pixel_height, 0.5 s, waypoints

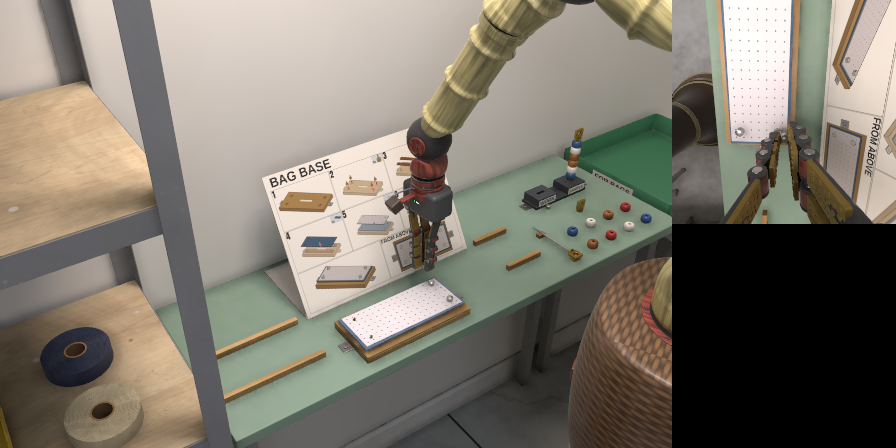R 149 882 1147, 1 100 0, -58 0 81, 10. Base. Camera 975, -2 57 82, 100 4 0

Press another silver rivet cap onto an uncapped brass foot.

R377286084498500502490 B500499501
